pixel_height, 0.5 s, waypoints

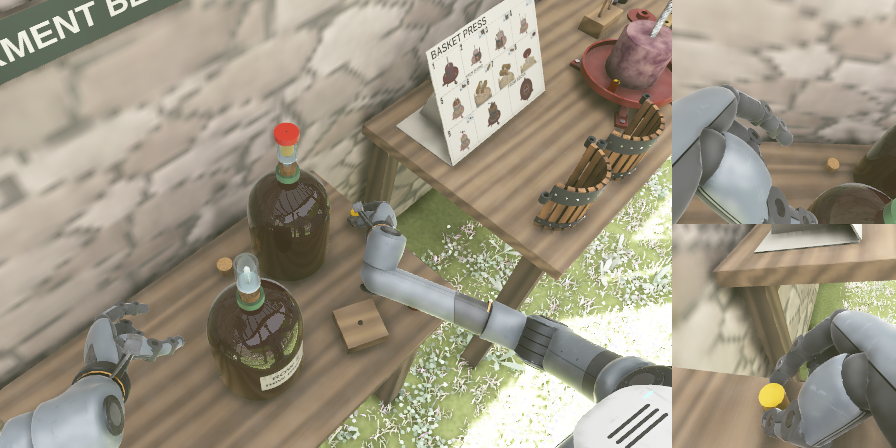R 106 1071 769, -56 69 46, 72 12 68, 9, tips 17 29 123, 25 64 125, 6 44 75, -13 40 67. L -223 766 339, 50 69 53, 81 -14 -58, 41, tips 16 -7 124, 27 -85 125, 6 -44 75, -13 -40 67. Camera 1104, 4 82 57, 100 -5 0

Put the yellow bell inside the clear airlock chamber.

R360212088500488500491t501504500i500497499m500500494r500500495 L155327337500500500499t500500500i500500500m500500500r500500500
